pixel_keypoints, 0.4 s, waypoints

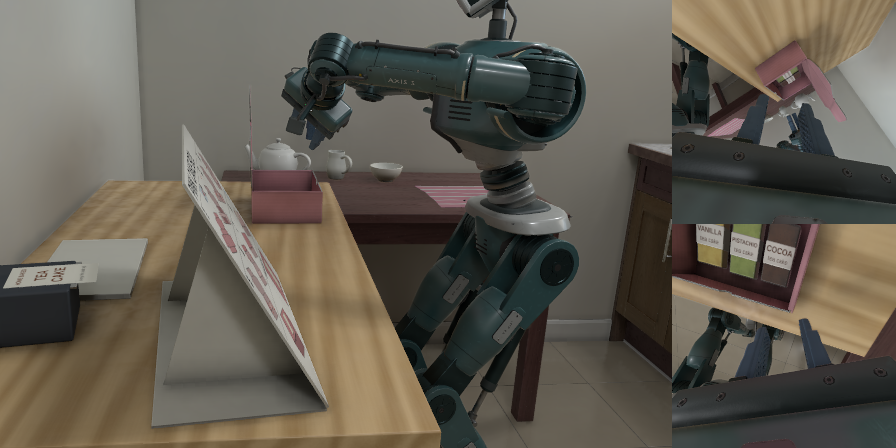R -53 -225 1622, -13 99 8, -58 -13 80, 36. L -54 -159 1130, -23 40 89, -73 -68 12, 36. Base. Camera 405, 3 -96 -28

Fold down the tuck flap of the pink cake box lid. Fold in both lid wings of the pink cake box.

R484296500 L483306500 B488446452
